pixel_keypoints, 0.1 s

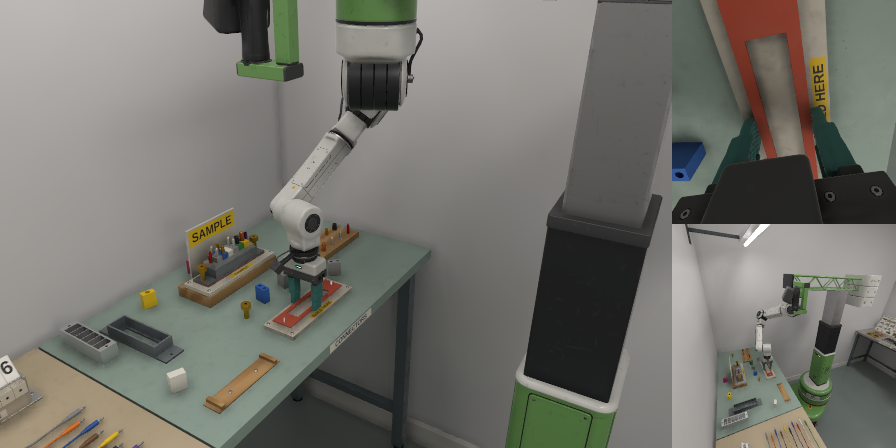R -75 189 1436, 1 91 42, 84 22 -50, 53. Base. Camera 1614, -1 -90 -43

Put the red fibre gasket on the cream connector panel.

R469549501459606500481618502 B500500500
